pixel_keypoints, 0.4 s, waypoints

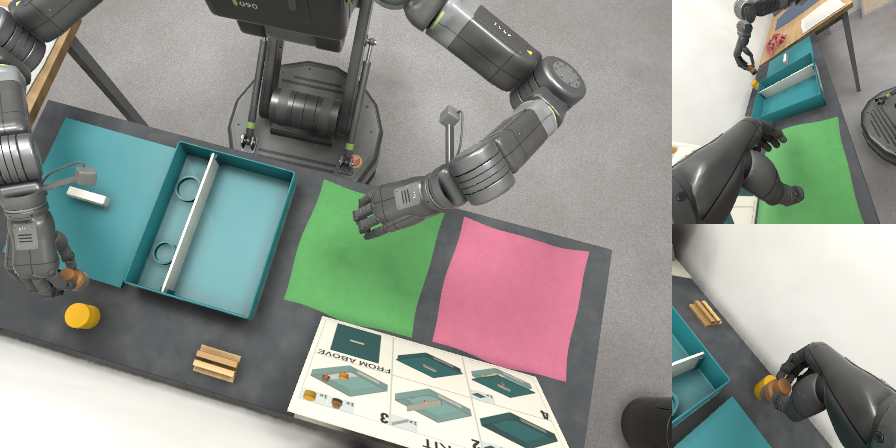R -461 87 852, -2 48 88, 8 88 -47, 18, tips 15 29 124, 21 62 125, 4 64 125, -12 58 122, -28 59 110. L 93 -22 864, 0 26 97, 99 -12 3, 70, tips 15 -4 125, 21 -89 126, 4 -89 125, -13 -90 121, -27 -92 108. Base. Camera 982, 0 -25 -97

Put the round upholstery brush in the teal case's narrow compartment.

R262480534291526523293542531t501511497i499493498m501495499r500499500l500500500 L560447500578475500525484500t500501500i500500500m500500500r500501500l499500500
